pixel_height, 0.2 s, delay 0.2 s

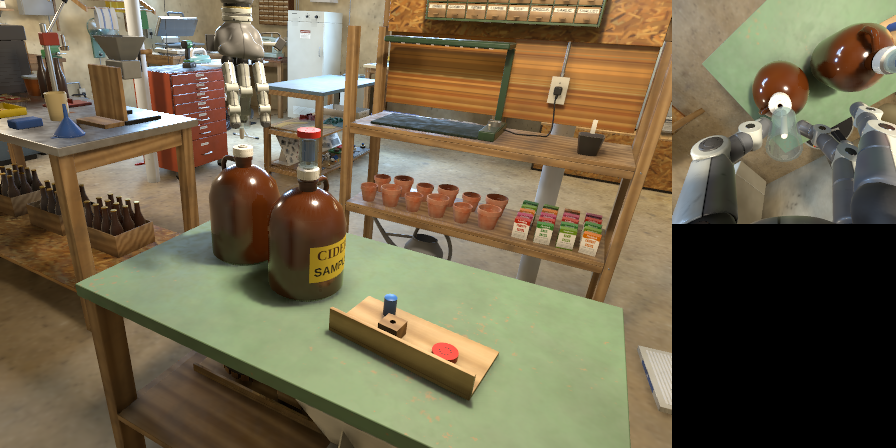R -200 189 1007, 0 100 -1, 38 -1 -92, 32, tips 0 -29 175, 30 95 177, 0 26 177, -30 94 176. Base. Camera 538, 2 41 91, 100 -4 0

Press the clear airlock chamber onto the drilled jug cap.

R240112343501500500485t500522492i500500500m500467486r500501500 B500500500
